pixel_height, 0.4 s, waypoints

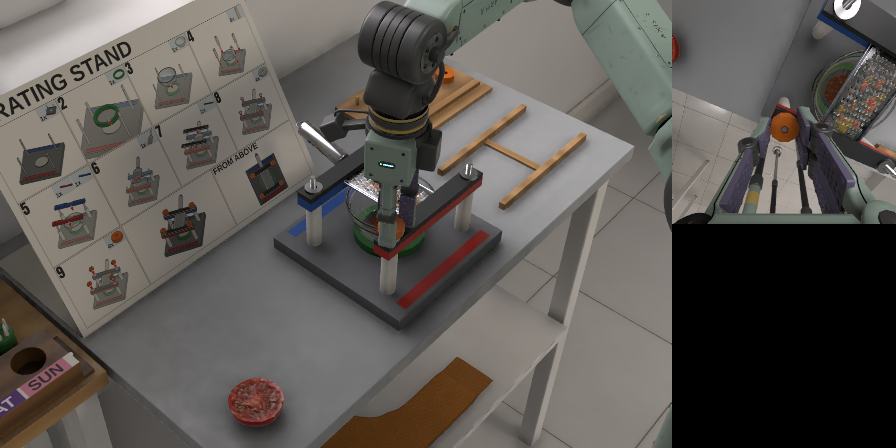R 69 745 798, 0 100 0, 30 0 95, 29. Base. Camera 882, 0 68 73, 100 0 0

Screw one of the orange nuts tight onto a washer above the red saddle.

R391221138500612500492 B500500500
